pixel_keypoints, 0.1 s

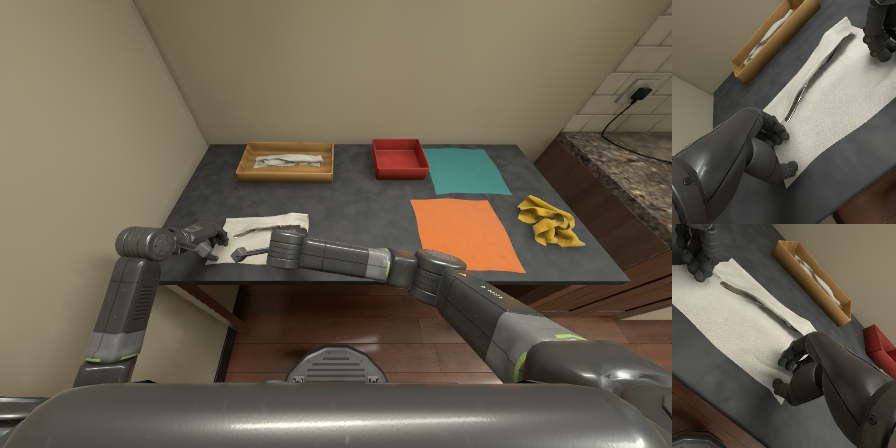R -133 86 662, -1 60 80, -17 -79 59, 22, tips 16 31 123, 21 67 125, 4 68 125, -12 64 121, -28 66 109. L -348 77 667, 0 60 80, -17 79 -59, 36, tips 15 -21 125, 21 -72 125, 4 -72 125, -12 -73 122, -28 -75 109. Base. Head 0 53. Camera 593, 0 -61 -80

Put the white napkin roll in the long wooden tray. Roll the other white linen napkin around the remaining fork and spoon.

R447508505455548513455539495t501517494i500490497m500493498r500499500l500498500 L364503505379548508386530499t500495500i500505500m500505500r500505500l500505500 B500500500
